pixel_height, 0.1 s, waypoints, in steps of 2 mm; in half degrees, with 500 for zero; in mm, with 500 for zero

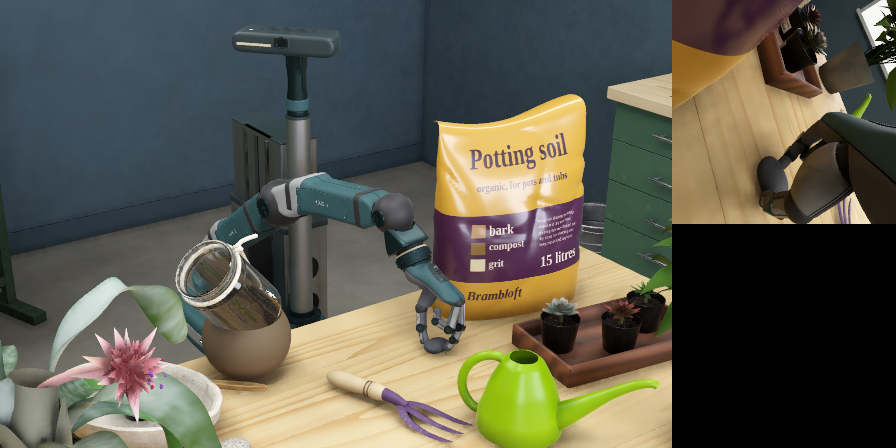R 174 907 1608, -15 96 -24, 86 0 -51, 18, tips 15 24 124, 16 70 125, 6 44 66. Camera 1826, 0 39 92, 100 0 0

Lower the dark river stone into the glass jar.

R436332466500500500487t501509499i501492498m500501497
